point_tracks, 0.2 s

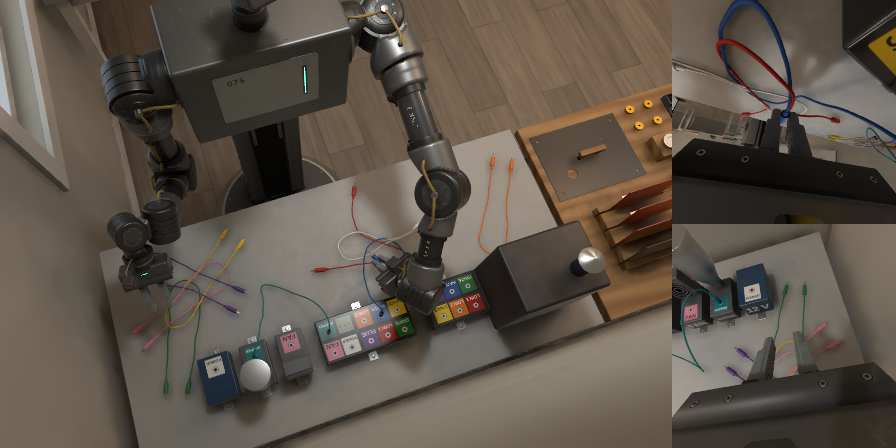R -418 191 1328, 19 83 52, -95 29 -12, 26. L 116 100 1484, -47 -28 84, -77 60 -23, 11. Base. Camera 1489, 2 -33 -94
0: (141.4, 262.9, 1.266)
1: (169.5, 299.9, 1.331)
2: (150.4, 305.8, 1.326)
10: (404.1, 276.8, 1.384)
11: (374.0, 264.1, 1.481)
12: (382.7, 257.0, 1.488)
base: (0.000, 0.000, 0.000)

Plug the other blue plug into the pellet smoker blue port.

0: (141.3, 263.0, 1.266)
1: (169.4, 300.0, 1.331)
2: (150.4, 305.9, 1.326)
10: (404.3, 276.4, 1.379)
11: (375.6, 262.4, 1.477)
12: (381.2, 257.8, 1.482)
